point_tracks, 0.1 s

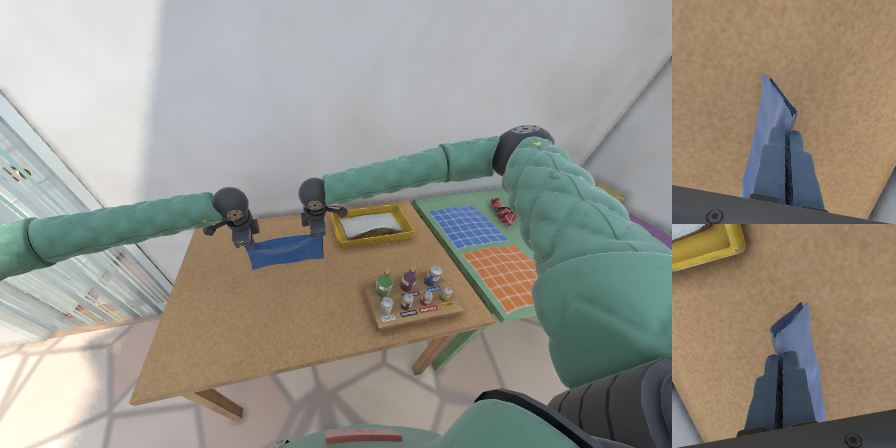R -69 36 788, -5 57 82, 20 81 -55, 2. L -287 68 759, -5 58 81, -19 -80 56, 2. Base. Head -12 42. Camera 754, 0 -74 -68
0: (314.4, 212.3, 0.690)
1: (315.0, 230.6, 0.794)
2: (315.9, 235.8, 0.782)
10: (239.7, 222.3, 0.661)
11: (250.3, 240.2, 0.765)
12: (250.1, 245.8, 0.753)
base: (0.000, 0.000, 0.000)
head: (-0.210, 0.734)

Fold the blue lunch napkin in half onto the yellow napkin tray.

0: (327.8, 205.9, 0.715)
1: (326.4, 223.4, 0.822)
2: (327.4, 228.4, 0.810)
10: (255.7, 215.6, 0.686)
11: (263.9, 232.8, 0.792)
12: (264.0, 237.6, 0.781)
